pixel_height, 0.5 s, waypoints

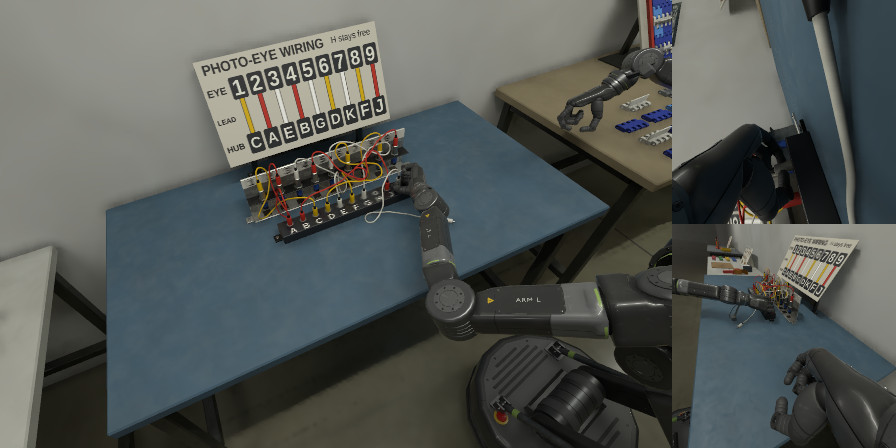R 653 621 882, -15 88 -44, -95 0 33, 9, tips 17 30 106, 18 64 107, 6 44 74, -10 40 66, -21 39 60. L 144 739 846, -70 38 61, -61 13 -78, 1, tips 15 -35 106, 19 -57 107, 7 -45 63, -10 -43 56, -22 -42 51. Base. Camera 785, -4 74 67, 100 6 0

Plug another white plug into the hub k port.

R572132163500500500501t500500500i500499500m500500500r500500500l500500500 L395178048490500506503t500503500i500499500m500500500r500500500l501502502 B500499500
